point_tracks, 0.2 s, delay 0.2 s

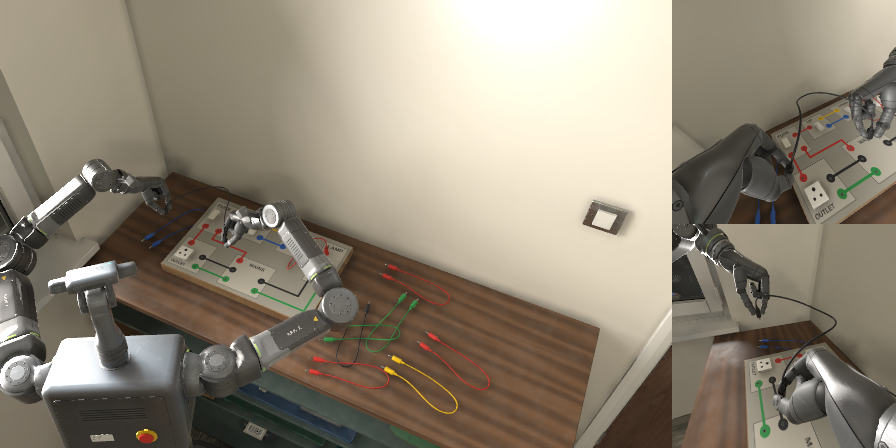R -316 50 1800, -53 75 40, -50 -65 57, 0, tips 16 37 124, 16 60 125, 7 44 65, -10 42 58, -21 41 52. L -496 -47 1813, 33 76 56, -52 64 -56, 1, tips 12 -34 124, 16 -57 126, 7 -45 65, -10 -42 58, -21 -41 53. Base. Camera 2364, 2 -68 -74
0: (245.0, 208.7, 1.752)
1: (226.9, 242.8, 1.794)
2: (224.1, 238.1, 1.806)
3: (0.016, 0.037, 0.124)
4: (0.016, 0.060, 0.125)
5: (0.007, 0.044, 0.065)
6: (-0.010, 0.042, 0.058)
7: (-0.021, 0.041, 0.052)
10: (143.6, 173.8, 1.745)
11: (161.8, 209.2, 1.807)
12: (166.8, 204.6, 1.819)
13: (0.012, -0.034, 0.124)
14: (0.016, -0.057, 0.126)
15: (0.007, -0.045, 0.065)
16: (-0.010, -0.042, 0.058)
17: (-0.021, -0.041, 0.053)
base: (0.000, 0.000, 0.000)

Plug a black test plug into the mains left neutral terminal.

0: (249.5, 223.5, 1.795)
1: (231.7, 256.6, 1.836)
2: (229.0, 252.0, 1.847)
3: (0.017, 0.042, 0.123)
4: (0.016, 0.054, 0.123)
5: (0.007, 0.045, 0.065)
10: (152.4, 184.2, 1.796)
11: (176.9, 217.6, 1.838)
12: (181.3, 213.2, 1.849)
13: (0.014, -0.043, 0.122)
14: (0.017, -0.047, 0.123)
15: (0.007, -0.045, 0.064)
17: (-0.022, -0.041, 0.052)
